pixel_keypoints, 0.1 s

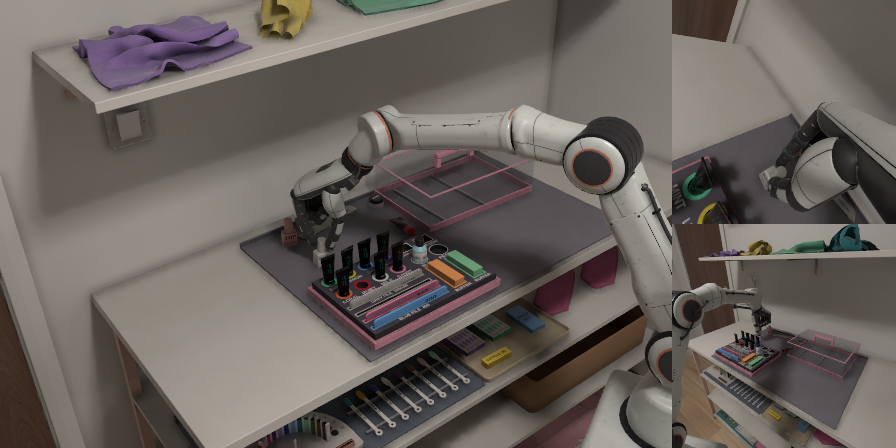R -33 31 1588, 4 85 52, -91 -19 38, 6, tips 22 45 177, 23 82 179, 9 62 105, -14 57 94, -30 55 84. Base. Camera 931, -5 -85 -52

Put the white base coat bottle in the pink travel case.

R480446500488523501479519499t499505500i500493499m500500500r500500500l500500500 B500500500
